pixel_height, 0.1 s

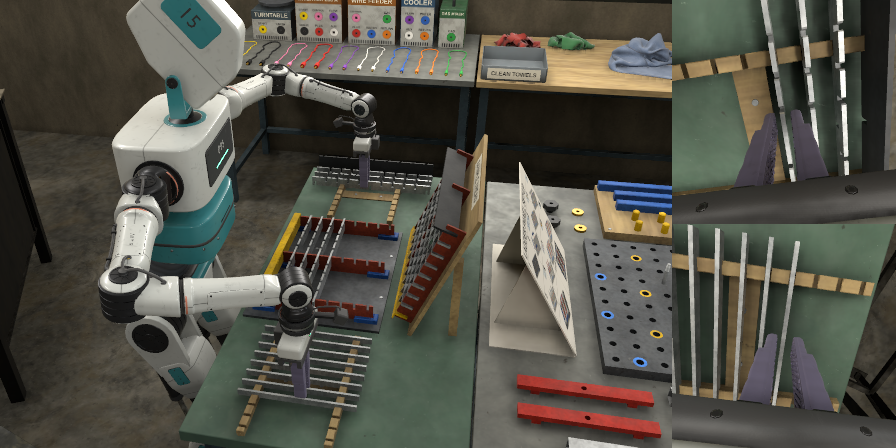R -94 1025 970, 0 100 0, -22 0 -98, 18. L 66 1046 1863, 0 100 0, 21 0 98, 18. Base. Camera 1082, -1 54 84, 100 2 0

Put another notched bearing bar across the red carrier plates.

R301386058 L364182029500500500500 B500500500
